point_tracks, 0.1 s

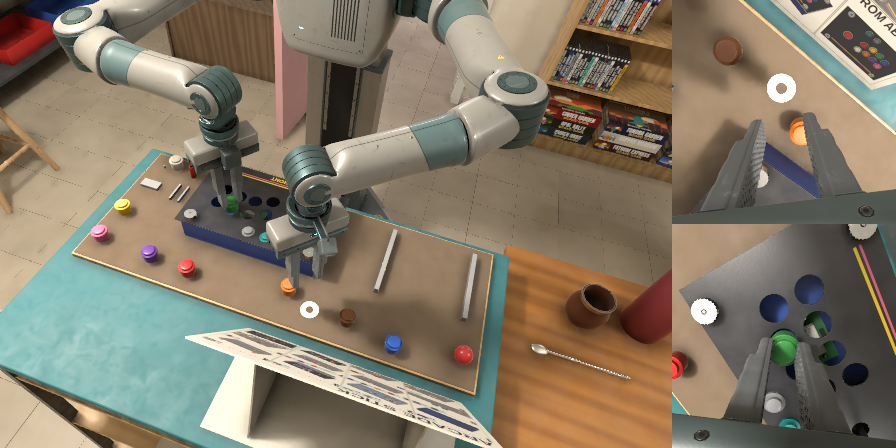R -224 -57 954, -8 63 77, 81 -41 42, 23. L -56 96 843, -8 64 77, -87 33 -36, 38. Base. Camera 825, 8 -63 -77
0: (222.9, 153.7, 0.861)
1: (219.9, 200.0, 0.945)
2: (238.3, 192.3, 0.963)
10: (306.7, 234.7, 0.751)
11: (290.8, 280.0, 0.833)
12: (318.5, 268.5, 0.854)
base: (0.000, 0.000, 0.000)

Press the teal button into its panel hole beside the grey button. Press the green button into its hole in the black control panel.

0: (223.6, 159.7, 0.873)
1: (225.5, 202.9, 0.962)
2: (234.0, 199.3, 0.970)
10: (306.7, 234.6, 0.751)
11: (290.8, 280.0, 0.833)
12: (318.5, 268.5, 0.854)
